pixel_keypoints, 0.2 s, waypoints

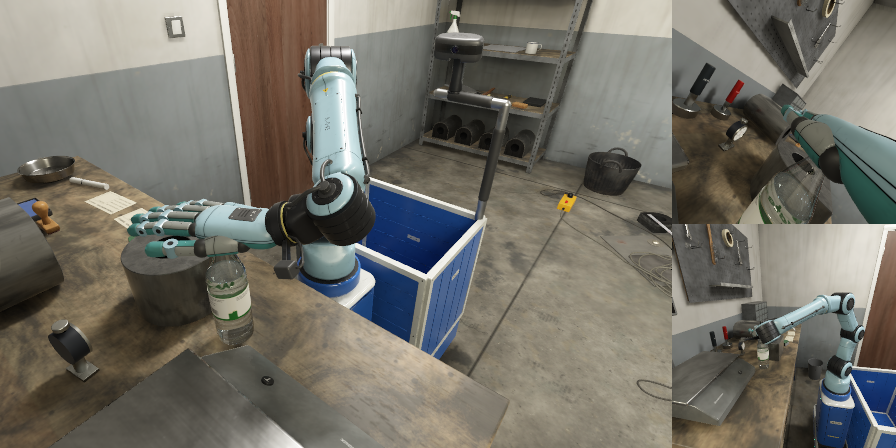R -214 82 618, -49 68 54, -84 -53 -10, 35, tips 66 124 88, 32 171 115, 5 183 121, -21 173 116, -47 146 101. Camera 532, 1 -85 -53

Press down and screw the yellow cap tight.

R394520519380602520353578519t500500500i500500500m500499500r500500499
